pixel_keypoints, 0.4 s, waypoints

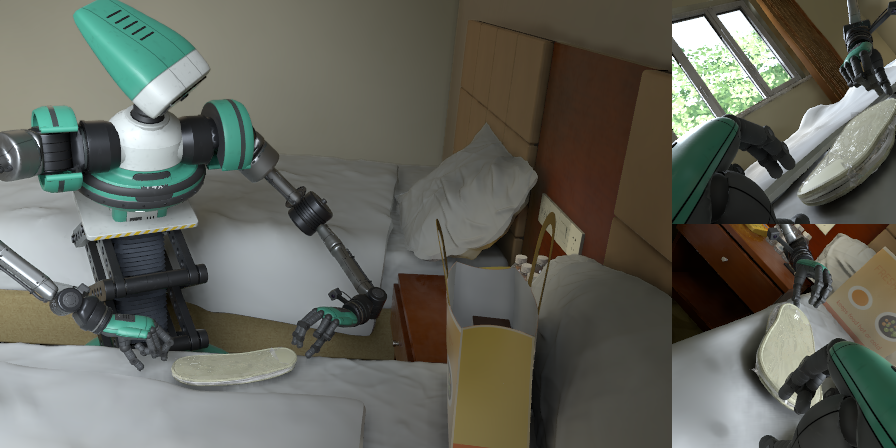R -394 290 1437, 25 90 37, 92 -33 20, 29, tips 15 21 125, 15 73 126, 5 59 105, -10 40 66, -22 39 60. L -71 277 1520, -56 76 -31, 41 59 70, 40, tips 15 -19 124, 24 -74 125, 7 -74 125, -10 -40 66, -21 -39 60. Camera 819, 5 -94 -34

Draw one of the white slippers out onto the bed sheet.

R308649502313726503338712504t500501500i499499500m500503506r500500500l500500499 L492624497468697498455677495t500500500i500500500m500500500r500500500l500500500
